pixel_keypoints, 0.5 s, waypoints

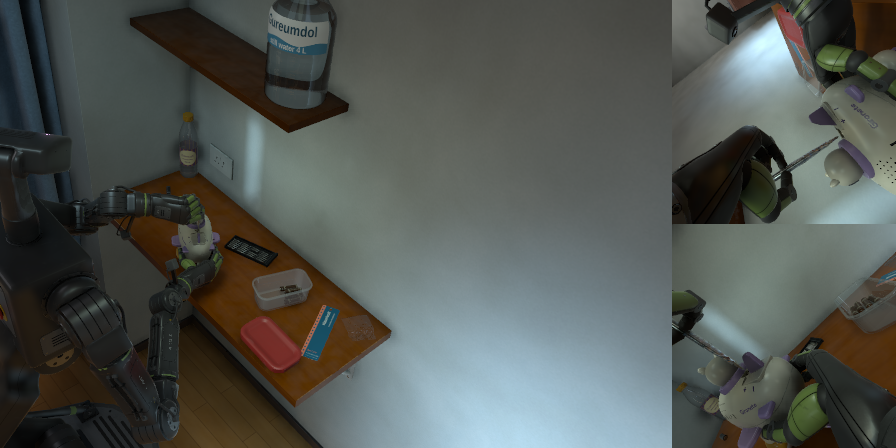R -390 76 1728, -31 -54 78, 94 -6 33, 73, tips 16 3 125, 21 92 126, 4 90 125, -12 85 121, -28 104 102. L -362 -57 1638, 56 -37 74, -79 -51 34, 0, tips 19 -35 107, 19 -52 107, 7 -46 62, -10 -43 55, -23 -42 50. Base. Camera 1271, 14 -77 -62

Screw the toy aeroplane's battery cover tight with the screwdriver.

R368578500348540501376538499t504554487i499463495m501480497r500500500l500501499 L350498493360465501367468505t502473485i508525470m500500500r500500500l501501501 B500500500
